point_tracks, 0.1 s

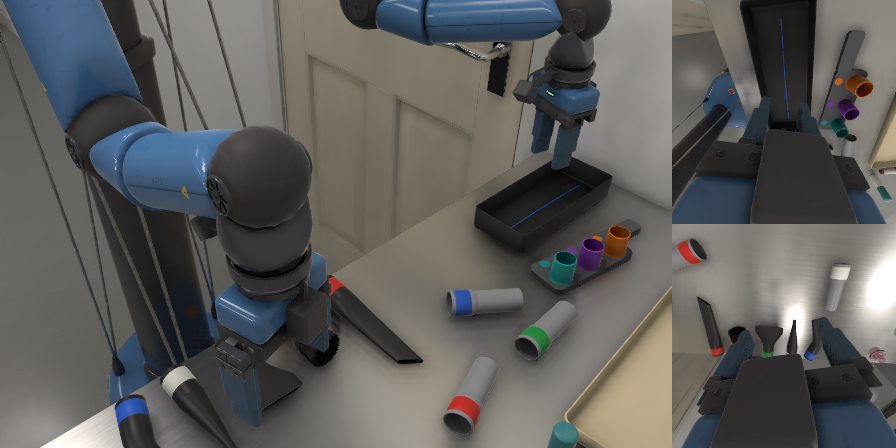R -51 140 623, 2 78 62, -57 52 -64, 94. L 335 -112 1022, 2 78 63, 40 57 -72, 40. Base. Camera 672, -2 -78 -62
0: (271.1, 277.7, 0.548)
1: (316.7, 332.1, 0.659)
2: (242.4, 412.2, 0.586)
10: (565.1, 80.8, 0.946)
11: (562.4, 160.7, 1.000)
12: (537.9, 142.0, 1.043)
base: (0.000, 0.000, 0.000)

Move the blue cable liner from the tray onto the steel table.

0: (271.1, 277.9, 0.548)
1: (316.7, 332.3, 0.659)
2: (242.4, 412.4, 0.586)
10: (564.8, 88.1, 0.960)
11: (564.2, 165.8, 1.015)
12: (535.7, 148.6, 1.055)
